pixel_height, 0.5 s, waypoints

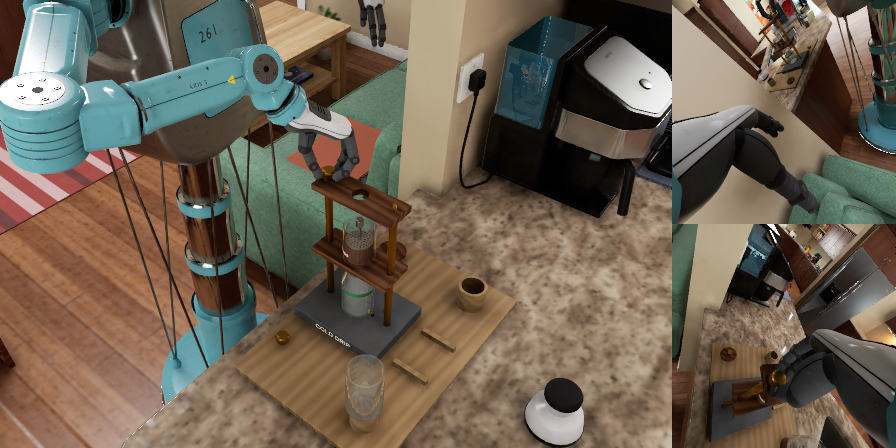R -18 612 828, 0 100 0, 99 0 14, 14, tips 13 32 124, 21 63 125, 4 60 125. L 81 695 1531, 0 100 0, -26 0 97, 96, tips 15 12 123, 21 -106 124, 4 -106 125. Base. Camera 938, -1 66 75, 100 1 0

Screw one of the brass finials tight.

R327169327499518500486t511528489i498482493m500492496 L369031244 B500500500
